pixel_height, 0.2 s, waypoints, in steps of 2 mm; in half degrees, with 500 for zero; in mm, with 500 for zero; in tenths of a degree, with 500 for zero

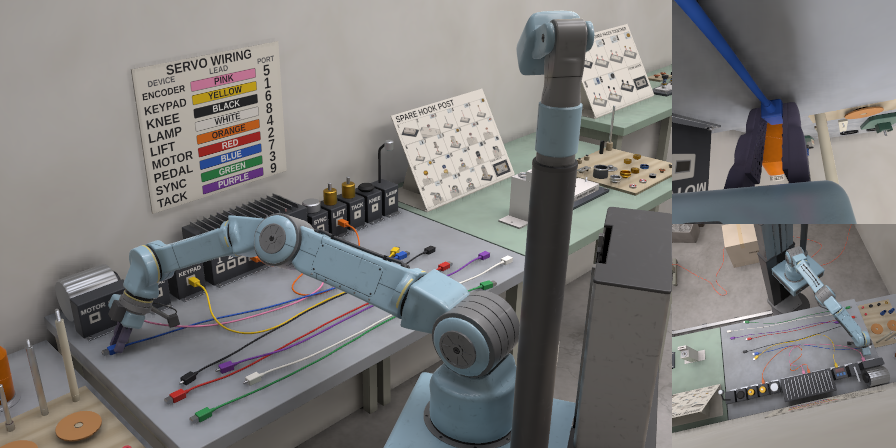R -492 888 1359, -42 87 -27, 55 1 -84, 16. Base. Camera 1705, -1 41 91, 100 3 0

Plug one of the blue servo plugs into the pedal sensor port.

R117333423500509500484 B500500500
